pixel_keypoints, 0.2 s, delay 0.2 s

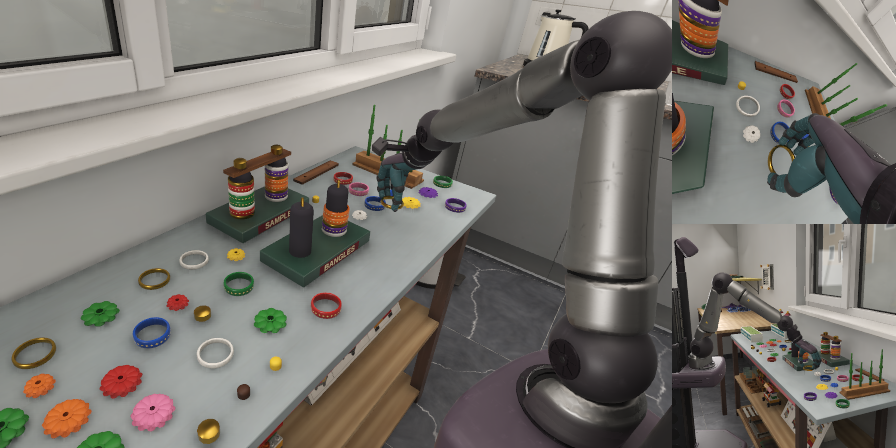R 124 -59 1004, -8 84 53, -31 -53 79, 47, tips 15 14 125, 21 75 125, 4 79 126, -12 72 121, -27 73 110. Base. Camera 536, 8 -85 -53

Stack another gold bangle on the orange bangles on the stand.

R537346408536435419525420410t500505500i500497499m500498500r500500500l500500500 B500500500
